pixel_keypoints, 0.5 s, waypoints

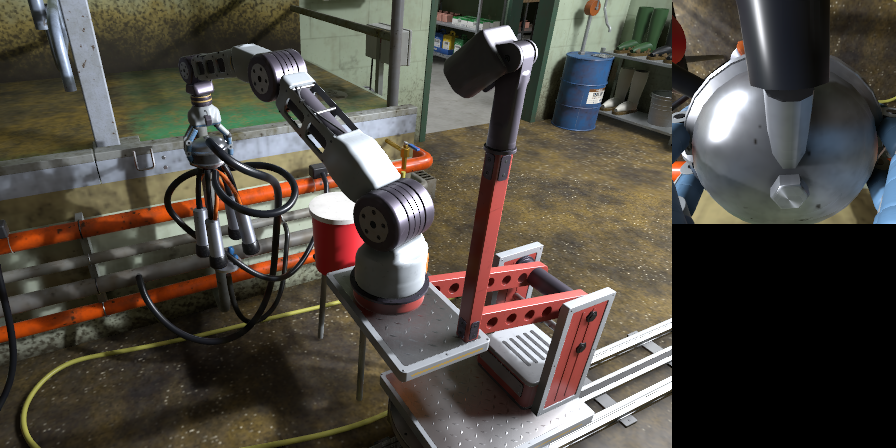R -389 -221 1500, 2 87 49, -91 22 -36, 102, tips 20 -59 147, 18 59 147, -18 57 147, -18 -55 147. Base. Camera 1462, 0 -87 -50

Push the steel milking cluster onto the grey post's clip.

R373326516392380513358386513t499538499i500447496m500448495r500556488
